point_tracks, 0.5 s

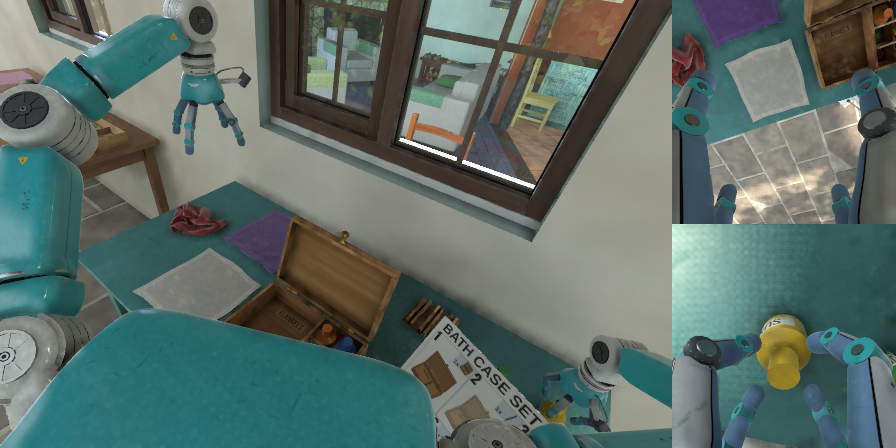R 513 415 751, -9 78 62, -47 -58 66, 53, tips 0 -33 123, 33 0 123, 0 33 123, -33 0 123. L -271 -189 697, -10 79 61, 98 20 -10, 126, tips 0 73 123, 73 0 123, 0 -73 123, -73 0 123. Base. Camera 811, 10 -78 -61
0: (589.9, 379.2, 0.677)
1: (575.0, 420.3, 0.727)
2: (545.5, 390.2, 0.775)
3: (0.000, -0.033, 0.123)
4: (0.033, 0.000, 0.123)
5: (0.000, 0.033, 0.123)
6: (-0.033, 0.000, 0.123)
10: (198.7, 73.9, 0.624)
11: (240.0, 140.0, 0.690)
12: (175.6, 128.2, 0.705)
13: (0.000, 0.073, 0.123)
14: (0.073, 0.000, 0.123)
15: (0.000, -0.073, 0.123)
16: (-0.073, 0.000, 0.123)
base: (0.000, 0.000, 0.000)

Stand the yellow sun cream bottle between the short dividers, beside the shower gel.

0: (588.6, 379.9, 0.680)
1: (572.5, 419.5, 0.732)
2: (545.7, 391.9, 0.776)
3: (0.000, -0.028, 0.123)
4: (0.027, 0.000, 0.123)
5: (0.000, 0.027, 0.123)
6: (-0.028, 0.000, 0.123)
10: (198.6, 73.9, 0.624)
11: (240.0, 140.0, 0.690)
12: (175.5, 128.2, 0.705)
